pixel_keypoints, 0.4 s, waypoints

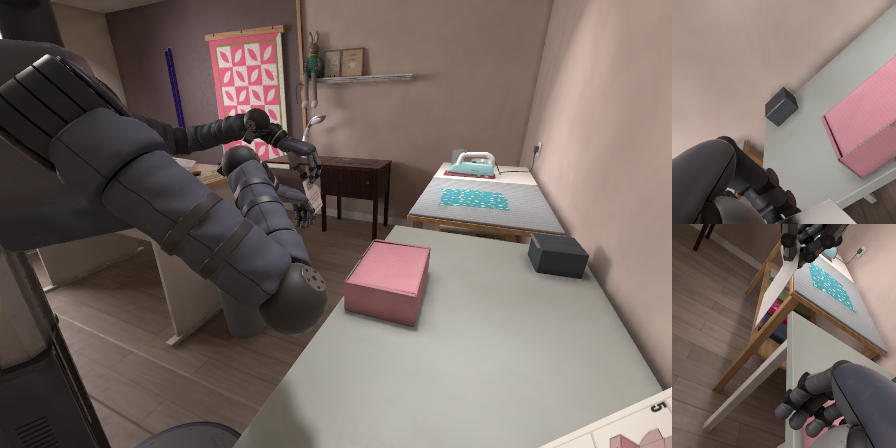R -114 10 765, 9 88 46, 62 -41 67, 50, tips 15 15 124, 21 79 125, 4 79 126, -12 79 121, -28 82 109. L -76 -133 905, 30 87 40, -92 14 37, 0, tips 15 -41 123, 21 -51 125, 4 -52 124, -13 -47 121, -28 -50 110. Base. Camera 1316, -1 -93 -37

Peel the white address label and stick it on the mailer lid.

R478442448475524437493509436t500500500i501500500m500500500r500501500l500500500 L482378409493443414500441414t500490496i499508497m500504498 B500500500
